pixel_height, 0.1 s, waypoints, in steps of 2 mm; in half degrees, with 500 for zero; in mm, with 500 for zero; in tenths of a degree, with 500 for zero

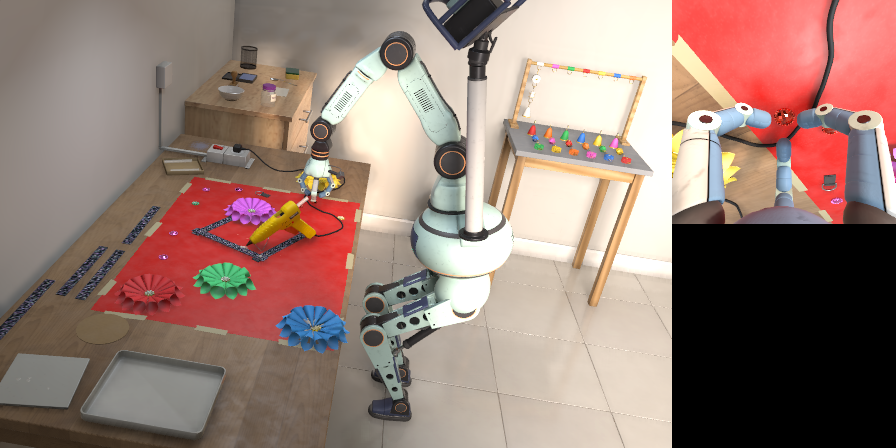R 46 957 2056, -1 100 0, -90 -1 -44, 33, tips 0 -24 132, 21 12 132, -21 12 133. Base. Camera 1722, 6 45 89, 99 -13 0

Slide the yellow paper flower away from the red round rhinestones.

R313200377500502500499t500500500i500499500m500500500 B500500500
